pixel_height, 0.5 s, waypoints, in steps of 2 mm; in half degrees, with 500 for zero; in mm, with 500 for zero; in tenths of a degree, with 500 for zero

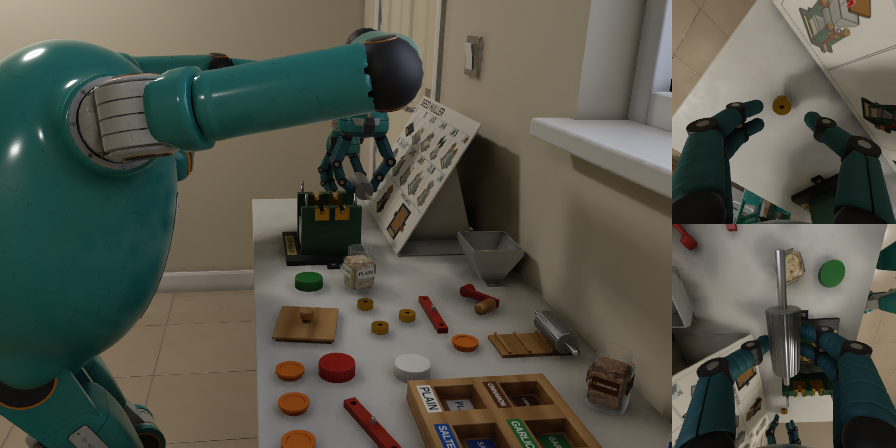R 52 297 1128, 0 100 -1, -99 0 -13, 27, tips 0 -21 145, 12 22 146, -12 22 146. L 22 414 1517, -1 100 0, 79 1 -62, 45, tips 0 32 145, 12 -31 147, -12 -30 147. Base. Camera 1284, 1 32 95, 100 -2 0

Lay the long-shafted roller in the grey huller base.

R320159503501499500485t500529486i500474489m500474490 L341188436501500499500t500500500i500500500m500500500 B500500500
